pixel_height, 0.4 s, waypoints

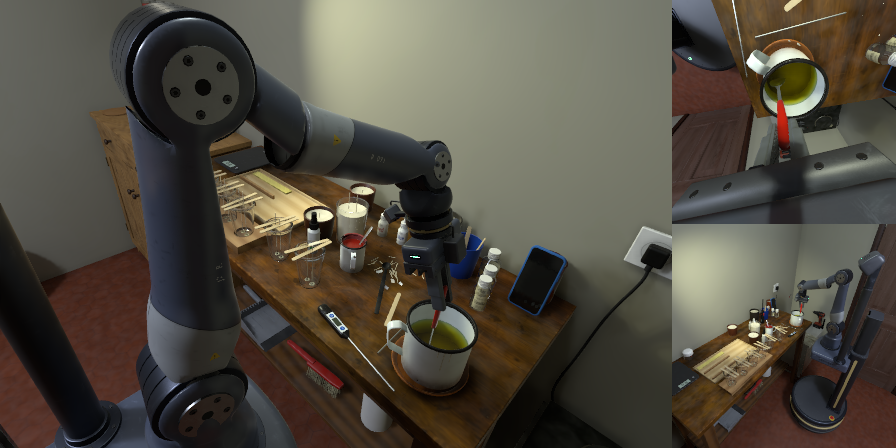R 191 426 453, 27 94 -20, 61 0 79, 15. Base. Camera 618, 2 54 84, 100 -4 0

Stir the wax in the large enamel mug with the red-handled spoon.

R462283192499500500493 B500499500
